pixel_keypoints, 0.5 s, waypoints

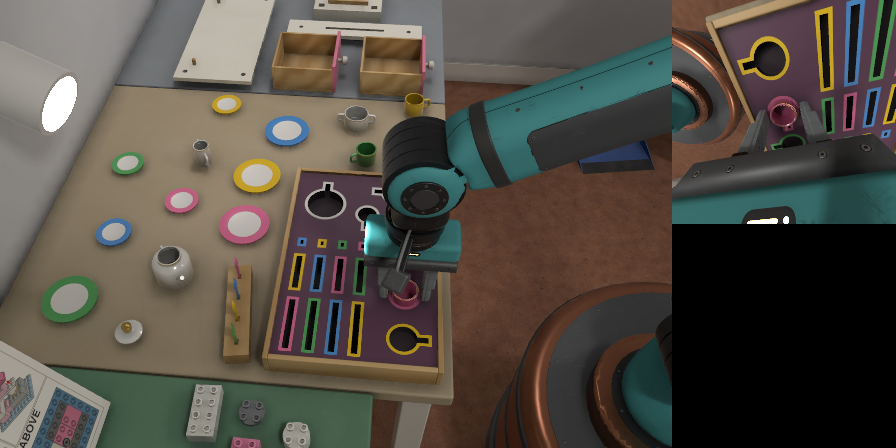R 91 85 822, 0 64 77, -100 -7 6, 44. Camera 731, 0 -64 -77

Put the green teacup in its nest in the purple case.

R570437508586538503538524511
